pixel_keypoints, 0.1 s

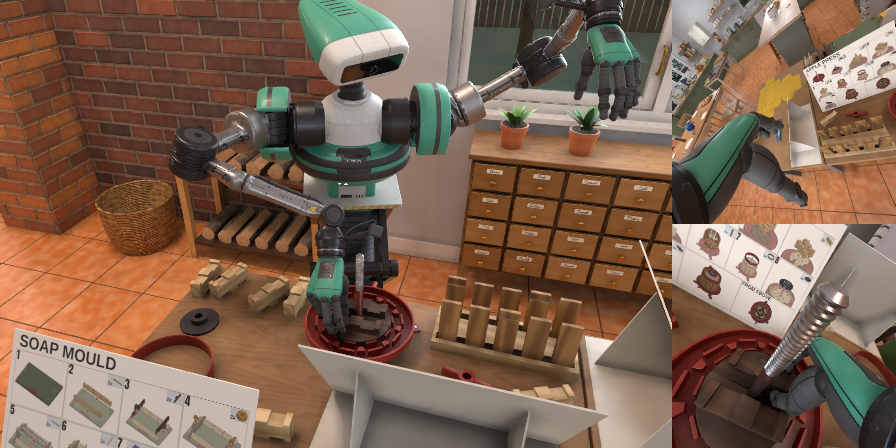R 12 206 1072, 20 88 42, -30 46 -83, 36, tips 14 21 124, 24 71 126, 7 72 125, -10 42 58, -22 40 53. L 482 -227 938, 2 86 51, -3 -51 86, 96, tips 15 12 123, 21 -106 124, 4 -106 125, -13 -107 122, -28 -104 102. Base. Camera 1598, -2 -86 -51

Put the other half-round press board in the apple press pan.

R493571500508629503501656498t501497500i500501500m500501501r500498505l500499503 L770219500 B500500500
